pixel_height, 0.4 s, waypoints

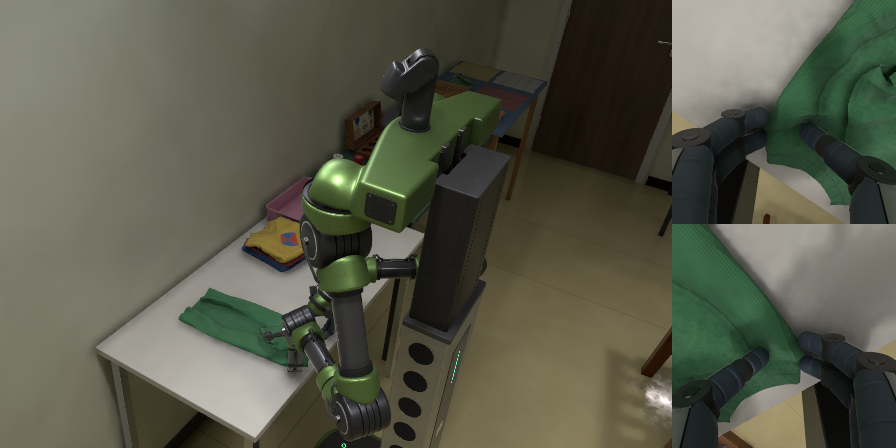R 45 1310 1366, -4 100 -2, 89 5 46, 25, tips 0 -22 146, 12 20 147, -12 20 147. L -23 1310 1253, -1 100 4, -14 -4 99, 27, tips 0 22 146, 12 -22 147, -12 -22 147. Base. Camera 1328, 4 55 83, 100 -8 0

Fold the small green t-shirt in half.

R317334015500499499486t500507500i500493500m500493500 L292361015500501500484t500491500i500507500m500507500 B499500500
